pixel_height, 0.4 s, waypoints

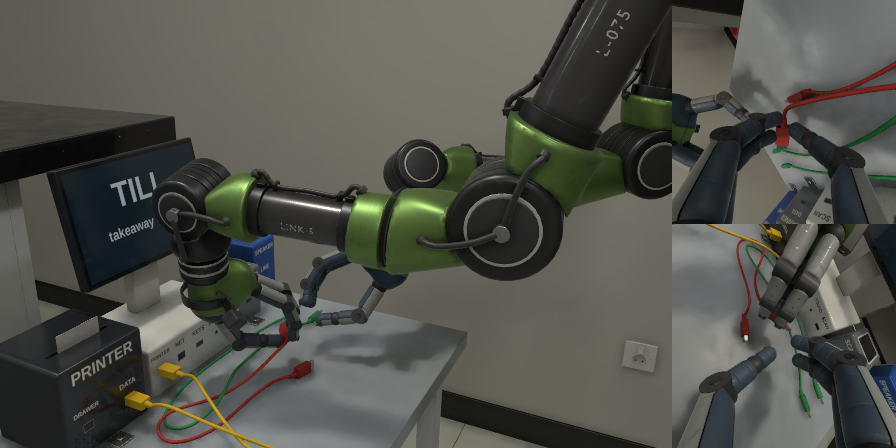R -24 386 796, -78 62 -11, -56 -60 57, 16, tips 0 -17 146, 12 16 147, -12 16 147. L -72 403 754, 62 71 33, -73 68 -9, 8, tips 0 13 145, 12 -10 146, -12 -14 146. Base. Camera 461, 0 31 95, 100 0 0

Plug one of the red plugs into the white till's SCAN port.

R355306072500500500501t500500500i500501500m500500500 L277326055485455534492t500484493i500512495m500511496 B500500500
